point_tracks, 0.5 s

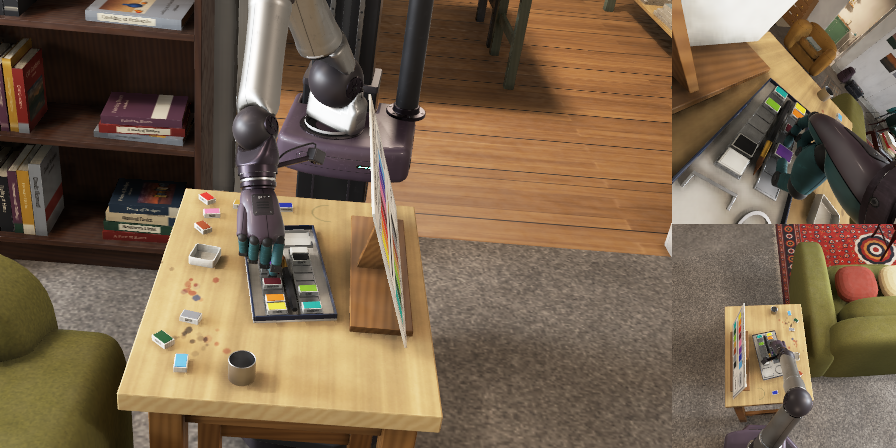R -114 77 1413, -9 85 52, 21 52 -83, 10, tips 17 29 106, 18 63 108, 7 45 63, -10 43 56, -22 42 51. Base. Camera 818, 9 -85 -52
0: (271.0, 207.1, 1.351)
1: (266.1, 263.5, 1.426)
2: (268.6, 273.6, 1.401)
3: (0.017, 0.029, 0.106)
4: (0.018, 0.063, 0.108)
5: (0.007, 0.045, 0.063)
6: (-0.010, 0.043, 0.056)
7: (-0.022, 0.042, 0.051)
base: (0.000, 0.000, 0.000)

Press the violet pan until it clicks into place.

0: (271.2, 201.7, 1.348)
1: (266.6, 259.9, 1.419)
2: (268.5, 267.2, 1.401)
3: (0.017, 0.033, 0.107)
4: (0.018, 0.056, 0.108)
5: (0.007, 0.043, 0.075)
6: (-0.010, 0.040, 0.066)
7: (-0.021, 0.039, 0.060)
